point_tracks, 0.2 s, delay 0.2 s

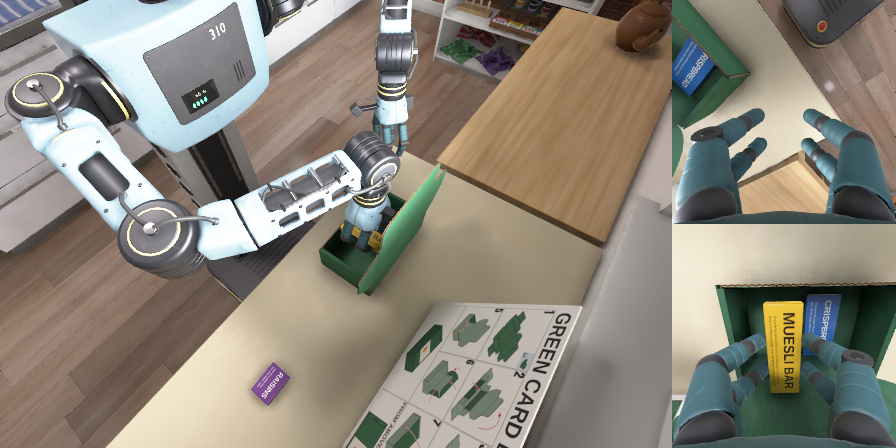R 64 21 684, 5 53 85, 61 -69 39, 33, tips 18 -24 130, 19 25 131, -19 25 131, -19 -24 131. L 128 -191 806, 8 64 77, -20 -75 64, 39, tips 19 28 131, 19 -28 131, -19 -27 131, -19 28 131. Base. Camera 1443, -5 -53 -85
0: (367.7, 199.0, 0.583)
1: (358.3, 242.1, 0.674)
2: (373.1, 224.3, 0.695)
3: (0.018, -0.024, 0.130)
4: (0.019, 0.025, 0.131)
5: (-0.019, 0.025, 0.131)
6: (-0.019, -0.024, 0.131)
10: (390.1, 99.2, 0.714)
11: (384.0, 137.6, 0.825)
12: (391.2, 152.0, 0.787)
13: (0.019, 0.028, 0.131)
14: (0.019, -0.028, 0.131)
15: (-0.019, -0.027, 0.131)
16: (-0.019, 0.028, 0.131)
base: (0.000, 0.000, 0.000)

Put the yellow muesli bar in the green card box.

0: (366.2, 214.6, 0.627)
1: (359.6, 250.7, 0.721)
2: (369.5, 238.3, 0.736)
3: (0.018, -0.022, 0.130)
4: (0.019, 0.020, 0.130)
5: (-0.019, 0.022, 0.130)
6: (-0.019, -0.020, 0.130)
10: (390.2, 99.1, 0.714)
11: (384.1, 137.5, 0.825)
12: (391.3, 152.0, 0.787)
15: (-0.019, -0.028, 0.131)
